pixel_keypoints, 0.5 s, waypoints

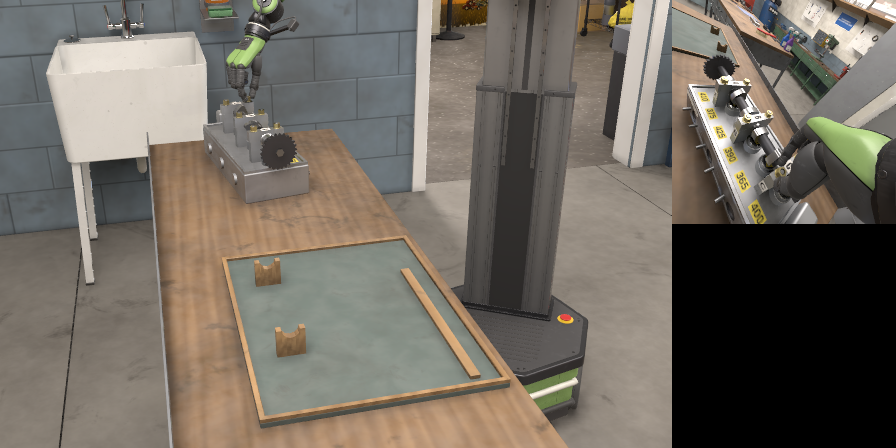R -215 -317 1939, 1 91 42, -61 34 -72, 7, tips 13 32 125, 19 63 125, 7 45 70, -11 41 61. Base. Camera 1562, -1 -90 -43

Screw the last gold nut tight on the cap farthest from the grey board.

R409233500415305499409308501t498514499i503486498m500500499r500500500 B500500500
